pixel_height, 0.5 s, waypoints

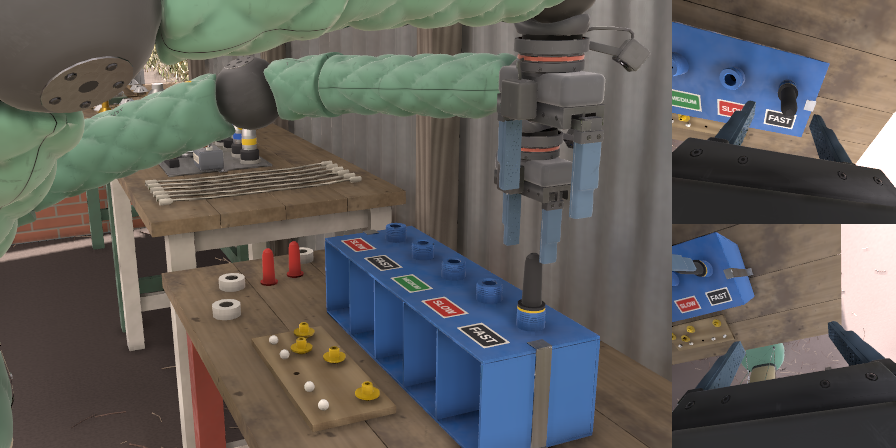R 205 211 793, 0 100 0, 37 0 -93, 110. L 249 345 1021, 0 100 0, 37 0 -93, 72. Base. Camera 611, -1 29 96, 100 2 0

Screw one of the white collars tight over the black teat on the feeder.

R542189400500500500500 L464223276500500500500 B500500500
